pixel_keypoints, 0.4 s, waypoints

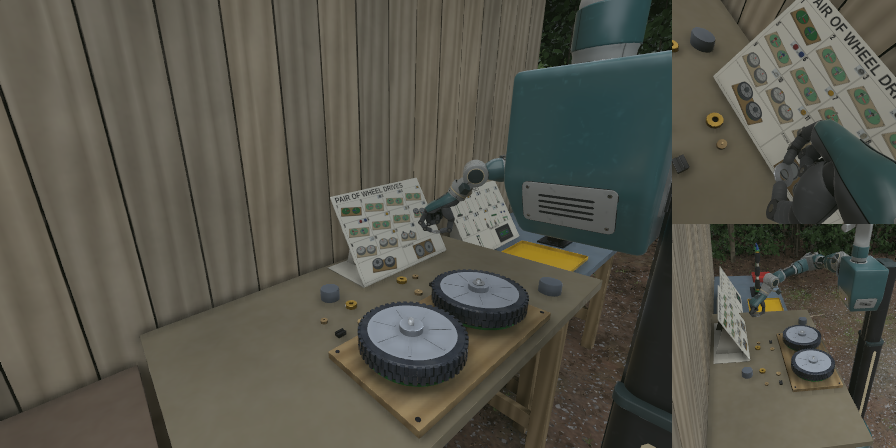R 325 30 1062, 6 95 31, -90 -8 43, 13, tips 18 27 107, 18 65 108, 7 45 62, -10 43 56, -22 42 51. Base. Camera 501, -5 -95 -31

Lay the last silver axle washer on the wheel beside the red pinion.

R592467493594520497588520491t500504498i501494498m500500500r500500500l500500500 B500500500
